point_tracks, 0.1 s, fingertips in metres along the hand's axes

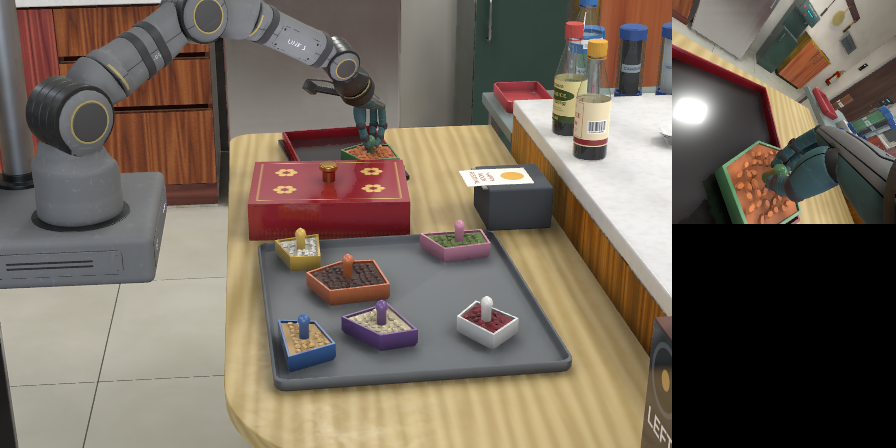R 67 -158 2143, 5 92 38, 60 -34 73, 7, tips 14 29 105, 20 49 105, 5 47 105. Base. Camera 745, -1 -92 -39
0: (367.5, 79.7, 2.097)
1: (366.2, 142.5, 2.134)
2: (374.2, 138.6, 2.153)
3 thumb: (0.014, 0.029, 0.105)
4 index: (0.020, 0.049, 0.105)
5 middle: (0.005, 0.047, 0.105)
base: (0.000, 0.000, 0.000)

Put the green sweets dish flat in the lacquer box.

0: (367.5, 82.2, 2.099)
1: (367.2, 144.5, 2.138)
2: (373.2, 141.5, 2.152)
3 thumb: (0.015, 0.039, 0.101)
4 index: (0.019, 0.042, 0.103)
5 middle: (0.005, 0.043, 0.104)
